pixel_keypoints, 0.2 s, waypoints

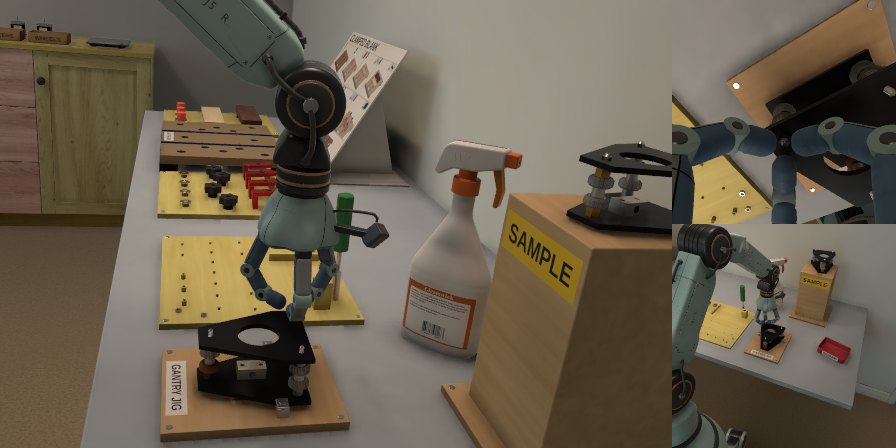R -54 102 774, -11 93 34, -73 16 -67, 13, tips 0 -15 132, 13 7 132, -13 7 133. Base. Camera 440, 10 -93 -34

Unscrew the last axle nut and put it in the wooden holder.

R462494503463629501444639505t500501500i500500500m500500500 B500500500
